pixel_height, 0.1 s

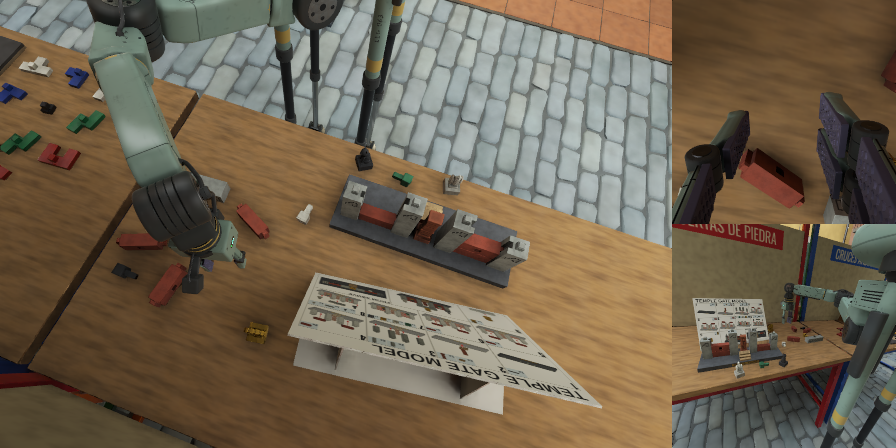R -177 644 178, 0 100 1, -99 0 10, 47. Base. Camera 761, 4 93 36, 100 -5 0

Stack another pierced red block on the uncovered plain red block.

R194268092499519500503 B500500500
